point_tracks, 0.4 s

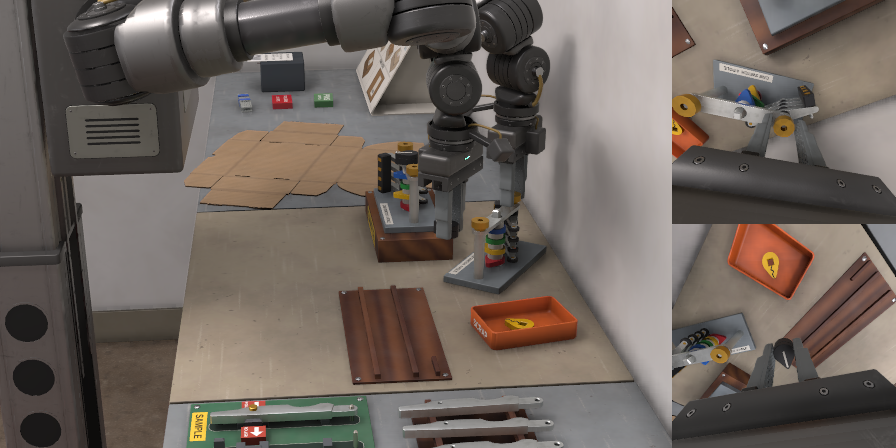R 162 3 1595, 1 93 37, -53 32 -78, 26. L 281 -47 1781, 2 93 37, 53 -32 79, 32. Base. Camera 730, -2 -93 -37
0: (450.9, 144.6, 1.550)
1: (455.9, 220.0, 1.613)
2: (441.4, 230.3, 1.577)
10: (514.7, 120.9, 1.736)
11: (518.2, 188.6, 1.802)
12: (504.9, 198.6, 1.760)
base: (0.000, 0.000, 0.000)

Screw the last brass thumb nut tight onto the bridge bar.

0: (451.1, 143.6, 1.550)
1: (452.1, 221.9, 1.602)
2: (445.7, 226.4, 1.586)
10: (515.1, 119.6, 1.735)
11: (505.5, 186.9, 1.803)
12: (518.7, 197.8, 1.756)
